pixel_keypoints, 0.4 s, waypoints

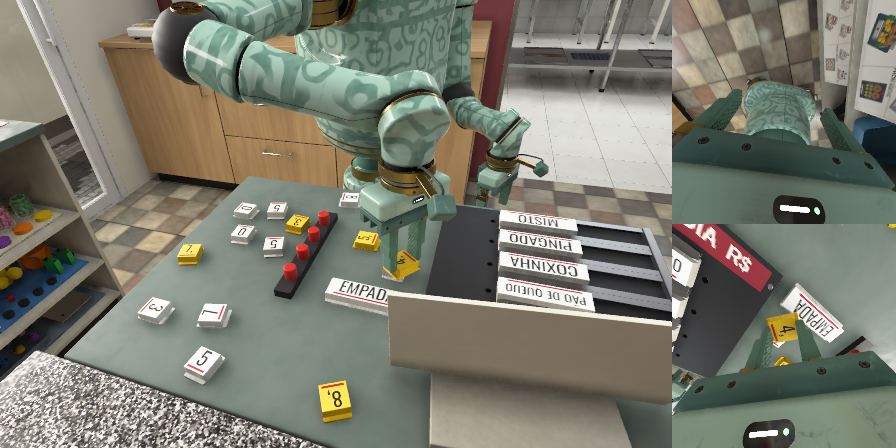R 94 46 577, 5 82 58, -85 34 -40, 33. L 383 -35 1001, 6 81 59, -70 45 -55, 110. Base. Camera 1312, -6 -81 -58

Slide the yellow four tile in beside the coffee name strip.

R642391606632491587629501602 L662413500640495500666461500 B500500500
